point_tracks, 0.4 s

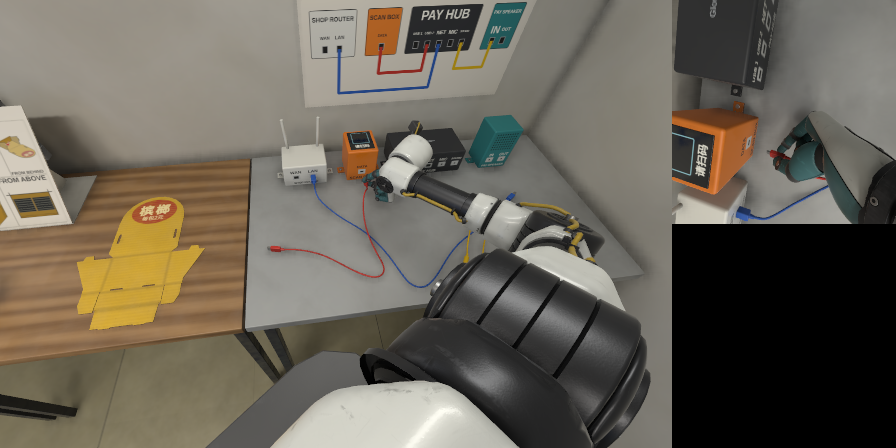R 93 -118 859, -71 -3 70, 62 45 65, 0, tips 15 35 124, 16 55 125, 6 44 67, -10 41 60, -22 40 54. Base. Head -43 52. Camera 662, 1 -61 -79
0: (404.3, 178.2, 0.775)
1: (365.6, 179.7, 0.853)
2: (369.4, 183.4, 0.866)
3: (0.015, 0.035, 0.124)
4: (0.016, 0.055, 0.125)
5: (0.006, 0.044, 0.067)
6: (-0.010, 0.041, 0.060)
7: (-0.022, 0.040, 0.054)
base: (0.000, 0.000, 0.000)
head: (-0.745, 0.901)

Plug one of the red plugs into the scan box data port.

0: (404.0, 188.2, 0.810)
1: (365.0, 177.7, 0.868)
2: (366.5, 182.7, 0.882)
3: (0.017, 0.041, 0.122)
4: (0.017, 0.048, 0.123)
5: (0.006, 0.044, 0.066)
6: (-0.010, 0.042, 0.059)
7: (-0.021, 0.040, 0.054)
